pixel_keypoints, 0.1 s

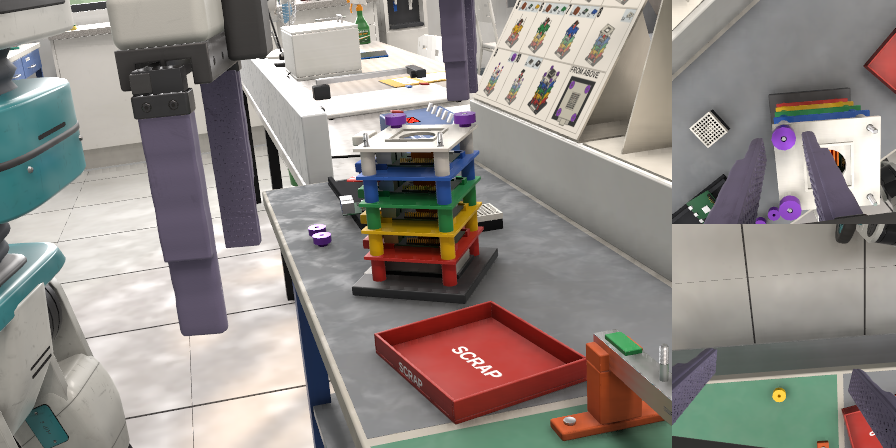R -68 25 508, 11 95 30, 4 -31 95, 128. L 146 -159 961, 11 95 31, -35 32 -88, 36. Base. Camera 379, -11 -95 -30

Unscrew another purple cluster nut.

R357264500 L619153504617317508633304501 B500500500
